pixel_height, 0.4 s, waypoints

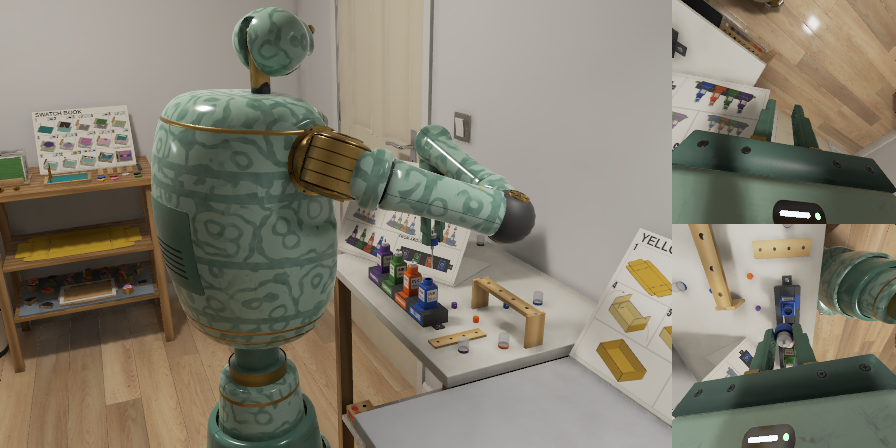R 201 493 1294, 1 100 0, -84 1 -54, 25. L -75 514 1732, 1 100 -1, -70 1 72, 24. Base. Camera 691, -1 33 94, 100 3 0

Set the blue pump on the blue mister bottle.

R429242185501492499490 L314193177 B500500500
